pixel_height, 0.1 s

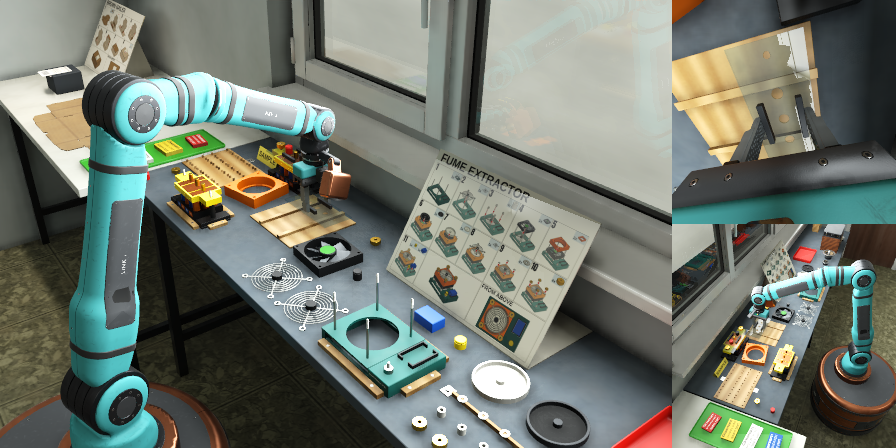R -66 857 1617, 0 100 0, 82 0 57, 55. Base. Camera 894, -1 49 87, 100 2 0

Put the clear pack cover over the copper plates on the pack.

R300199060500500500490 B500500500
